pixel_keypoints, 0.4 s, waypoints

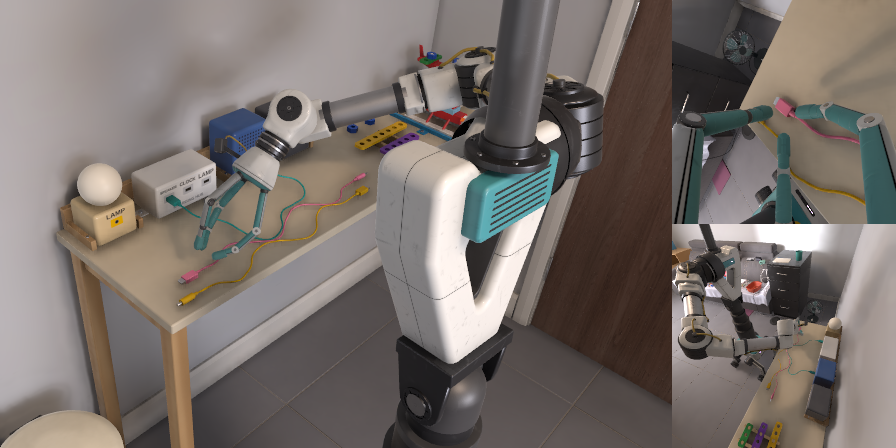R -235 42 1251, -54 84 -4, 42 31 85, 29, tips 0 -21 200, 18 11 200, -19 10 199. Base. Camera 831, 8 -81 -58

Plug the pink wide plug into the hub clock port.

R391487503348565497364575502t500500500i500499500m500500500 B500500500
